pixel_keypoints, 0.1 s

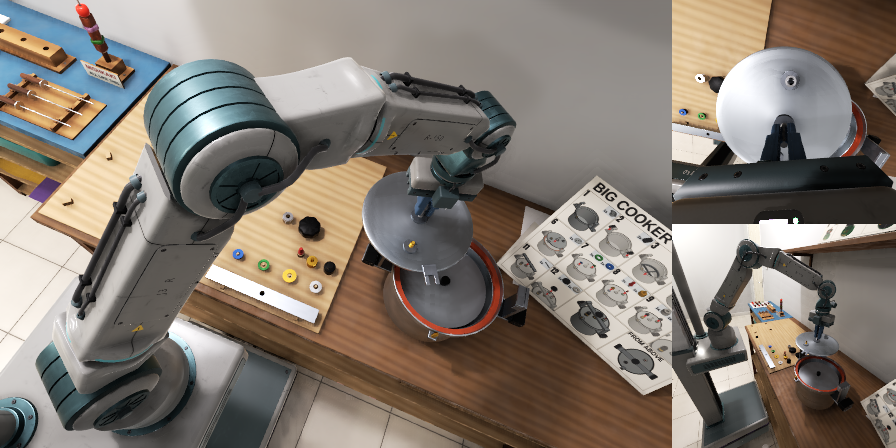R 165 -29 691, -12 46 88, 99 10 8, 9. Base. Camera 1626, 11 -45 -88

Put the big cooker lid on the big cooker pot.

R634447472599498478610501474
